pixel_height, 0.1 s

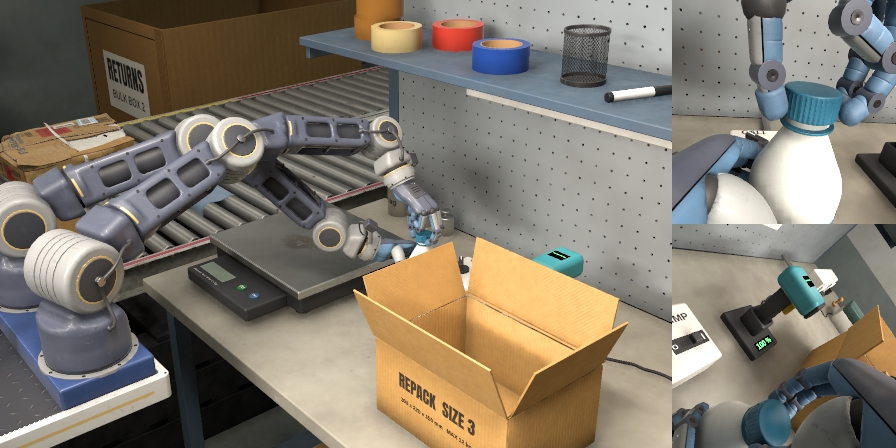R 151 716 1523, 0 100 0, 68 0 -73, 31, tips 12 16 104, 20 61 105, 5 59 105, -8 36 47. L 156 802 1524, 61 55 -57, -68 0 -73, 56, tips 13 -5 104, 18 -72 105, 4 -75 105, -10 -73 102. Camera 903, -1 41 91, 100 4 0

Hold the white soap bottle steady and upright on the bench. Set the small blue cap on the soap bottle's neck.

R422235187500493500521t500490500i499511500m500513500r500498505 L424273101500500500485t501471495i499515499m500510499r500504500
